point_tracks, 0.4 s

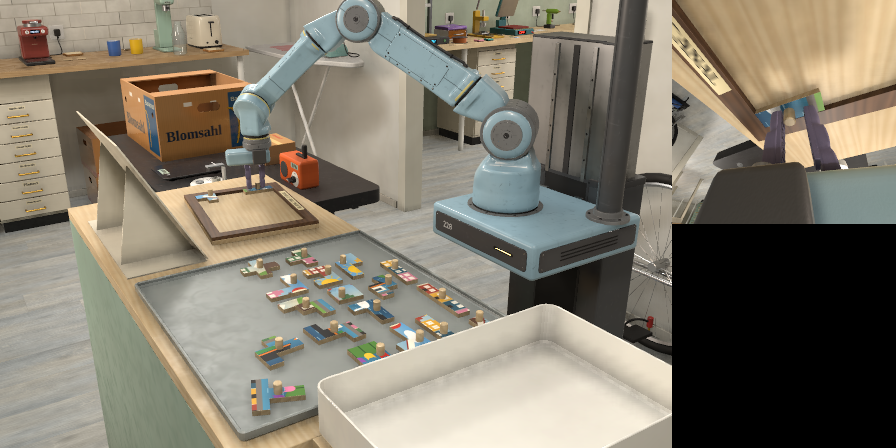R -189 -103 1739, 3 93 36, -98 10 -19, 21. Base. Camera 1417, -2 -93 -36
0: (255.5, 134.3, 1.696)
1: (267.0, 180.7, 1.742)
2: (250.7, 182.2, 1.735)
base: (0.000, 0.000, 0.000)

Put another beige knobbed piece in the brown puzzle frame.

0: (256.1, 124.0, 1.681)
1: (267.6, 171.2, 1.727)
2: (251.2, 172.6, 1.720)
